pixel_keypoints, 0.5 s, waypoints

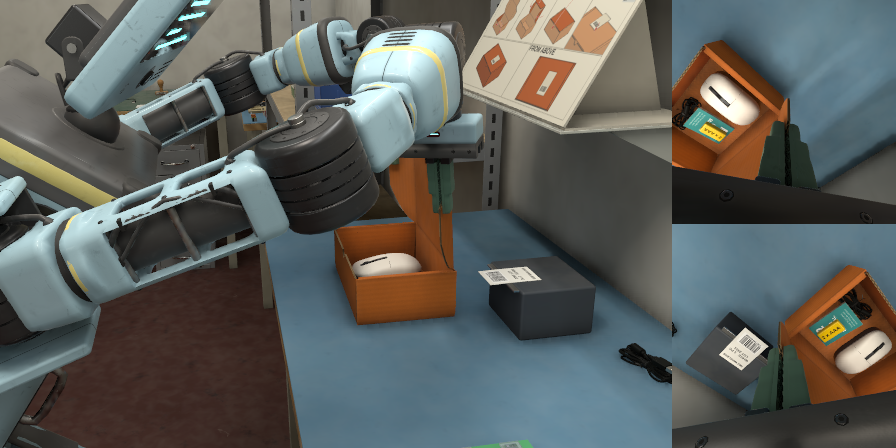R 148 -29 942, 12 91 39, -91 -5 40, 2. L 106 -120 1213, 13 95 27, 76 -27 59, 2. Base. Camera 474, -3 -95 -32

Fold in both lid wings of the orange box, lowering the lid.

R582342519598469510584463522 L543302482555401491550407481 B500500500
